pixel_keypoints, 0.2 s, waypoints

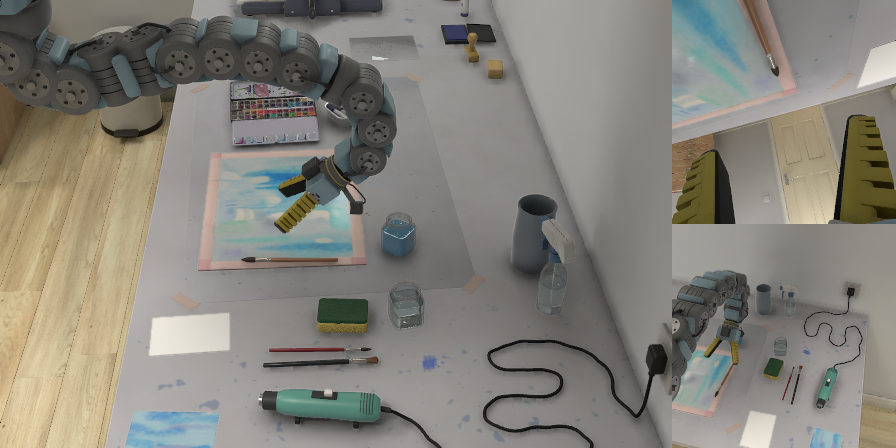R -110 -28 1961, -77 50 39, -2 60 -80, 92. Base. Camera 1273, -1 -81 -59

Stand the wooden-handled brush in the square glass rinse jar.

R490444506
